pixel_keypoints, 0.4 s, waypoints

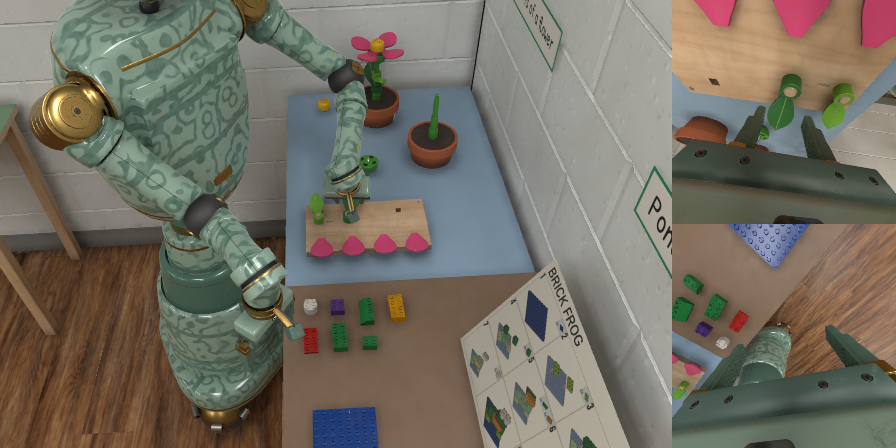R -126 221 1135, -1 67 74, -55 62 -56, 110. L 35 -64 1558, 7 25 97, -100 -2 8, 51. Base. Camera 1896, -3 -69 -72

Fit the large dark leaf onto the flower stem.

R427619500 L508467524499484523525487521 B500500500
